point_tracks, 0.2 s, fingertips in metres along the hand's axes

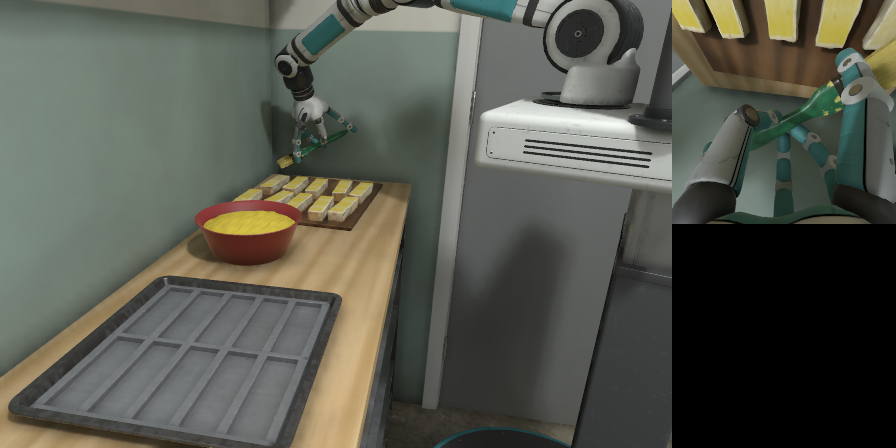R -44 -240 1406, 27 71 65, -44 -51 74, 18, tips 0 -17 147, 89 -29 145, 10 13 147, -11 14 147, -96 -31 142. Base. Camera 1205, 2 -94 -34
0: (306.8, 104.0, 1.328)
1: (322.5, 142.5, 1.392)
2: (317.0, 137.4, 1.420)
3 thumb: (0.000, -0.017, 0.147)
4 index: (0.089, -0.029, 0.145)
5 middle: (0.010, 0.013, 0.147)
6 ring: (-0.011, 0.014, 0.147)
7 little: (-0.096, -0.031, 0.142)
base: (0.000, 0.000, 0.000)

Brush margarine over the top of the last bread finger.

0: (313.7, 104.5, 1.335)
1: (325.8, 144.2, 1.396)
2: (323.5, 141.1, 1.415)
3 thumb: (-0.001, 0.013, 0.126)
4 index: (0.090, -0.030, 0.145)
5 middle: (0.011, -0.007, 0.137)
6 ring: (-0.008, -0.010, 0.133)
7 little: (-0.096, -0.031, 0.143)
